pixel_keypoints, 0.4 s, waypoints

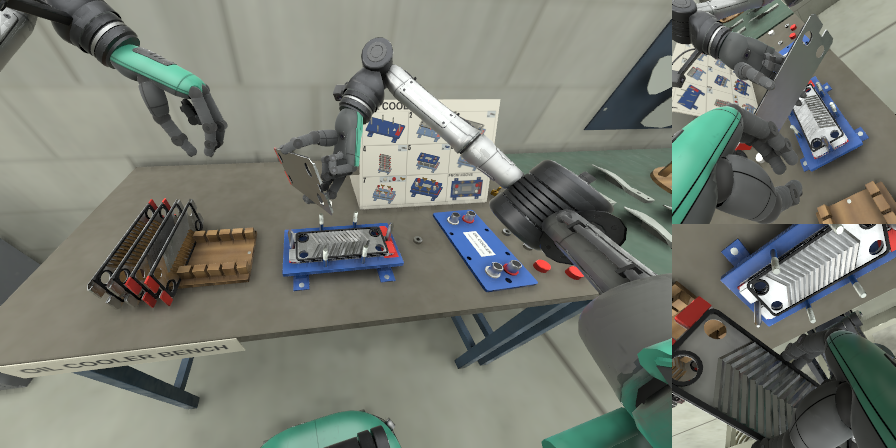R -64 -90 398, -83 50 -24, 33 79 51, 81, tips 15 1 125, 24 97 126, 7 96 125, -10 43 56, -22 42 51. L -225 -126 368, 4 79 61, -99 11 -8, 13, tips 15 -34 124, 23 -63 125, 6 -61 125, -10 -40 66, -21 -39 59. Base. Head -14 37. Camera 1296, 3 -72 -70

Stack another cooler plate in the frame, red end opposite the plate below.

R518362486465412504488453544t500517501i499491501m500490500r500500500l501500500 L298343645330444638345442636t499502501i500501499m500501500r500500501l500500500 B500500500
